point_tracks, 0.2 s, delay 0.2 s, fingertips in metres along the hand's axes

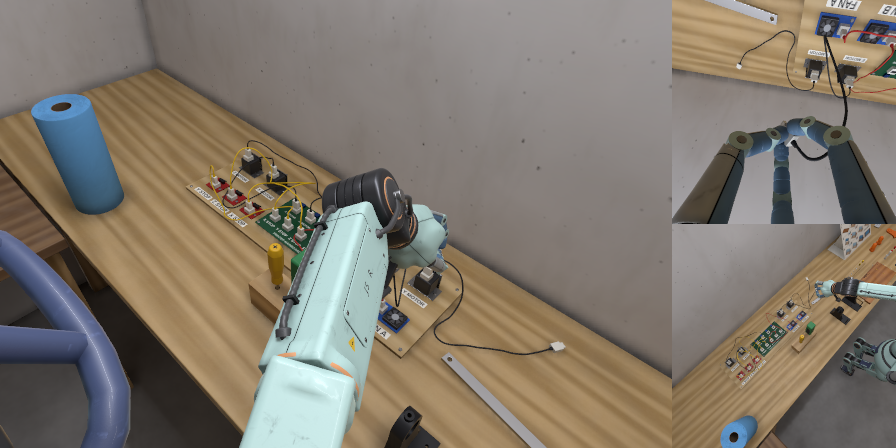R 156 44 721, 50 25 83, -44 -75 49, 5, tips 0 -3 144, 14 4 145, -14 4 145. Base. Camera 1679, 4 -73 -69
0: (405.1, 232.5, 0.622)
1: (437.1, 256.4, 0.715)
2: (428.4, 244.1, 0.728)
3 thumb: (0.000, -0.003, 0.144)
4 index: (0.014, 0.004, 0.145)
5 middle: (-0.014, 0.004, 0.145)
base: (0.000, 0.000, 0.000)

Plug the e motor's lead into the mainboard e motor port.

0: (405.2, 232.7, 0.621)
1: (436.3, 255.2, 0.716)
2: (429.4, 245.5, 0.726)
3 thumb: (0.000, 0.001, 0.142)
4 index: (-0.012, -0.001, 0.129)
5 middle: (0.012, -0.002, 0.129)
base: (0.000, 0.063, -0.002)
